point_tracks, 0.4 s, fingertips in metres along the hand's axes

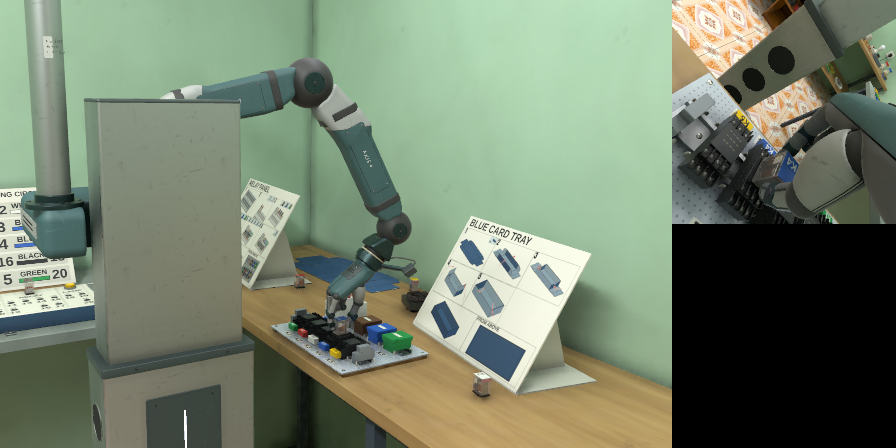R 11 215 1471, -12 93 34, -84 8 -53, 11, tips 13 28 124, 15 65 125, 6 45 63. Base. Camera 556, 2 -98 -19
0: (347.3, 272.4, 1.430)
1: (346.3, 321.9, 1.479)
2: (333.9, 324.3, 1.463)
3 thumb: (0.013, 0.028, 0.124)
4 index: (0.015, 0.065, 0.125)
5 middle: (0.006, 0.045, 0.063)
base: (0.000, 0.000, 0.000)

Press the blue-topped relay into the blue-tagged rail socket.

0: (347.1, 271.4, 1.430)
1: (343.8, 321.3, 1.476)
2: (335.9, 322.8, 1.466)
3 thumb: (0.017, 0.050, 0.117)
4 index: (0.019, 0.044, 0.117)
